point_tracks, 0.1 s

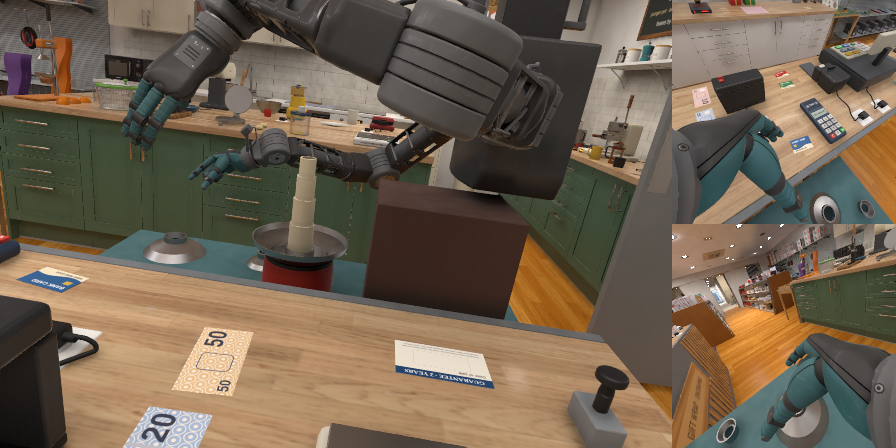R -359 -114 1151, -72 66 -24, -55 -32 77, 63, tips 15 -8 124, 15 98 125, 6 43 74, -10 40 66. L -263 -160 652, -48 56 68, 37 -57 73, 96, tips 15 12 123, 21 -106 124, 4 -106 125, -13 -107 122. Base. Camera 523, 12 -94 -32
0: (233.2, 151.3, 1.179)
1: (203.0, 183.6, 1.119)
2: (193.1, 175.7, 1.183)
3: (0.015, -0.008, 0.124)
4: (0.015, 0.098, 0.125)
5: (0.006, 0.043, 0.074)
6: (-0.010, 0.040, 0.066)
10: (177.4, 48.2, 0.571)
11: (182.6, 100.8, 0.695)
12: (130.1, 131.1, 0.610)
13: (0.015, 0.012, 0.123)
14: (0.021, -0.106, 0.124)
15: (0.004, -0.106, 0.125)
16: (-0.013, -0.107, 0.122)
base: (0.000, 0.000, 0.000)

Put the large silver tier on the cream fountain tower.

0: (228.9, 163.4, 1.197)
1: (196.9, 194.5, 1.143)
2: (189.9, 187.3, 1.198)
3: (0.015, 0.003, 0.125)
4: (0.015, 0.090, 0.126)
5: (0.006, 0.043, 0.075)
6: (-0.010, 0.041, 0.066)
10: (177.3, 48.2, 0.571)
11: (182.6, 100.8, 0.695)
12: (130.0, 131.1, 0.610)
